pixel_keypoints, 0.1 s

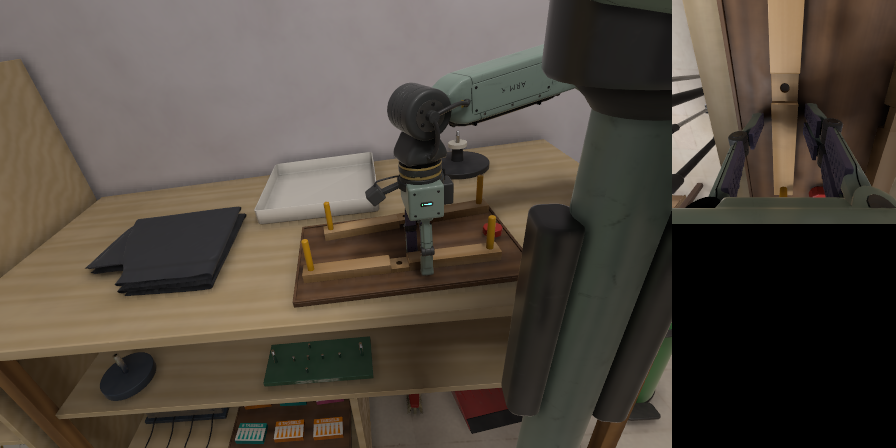R 150 52 632, 15 85 50, -1 -51 86, 52. Base. Camera 417, -15 -85 -51

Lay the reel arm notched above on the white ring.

R583451500587551528583535474 B500500500
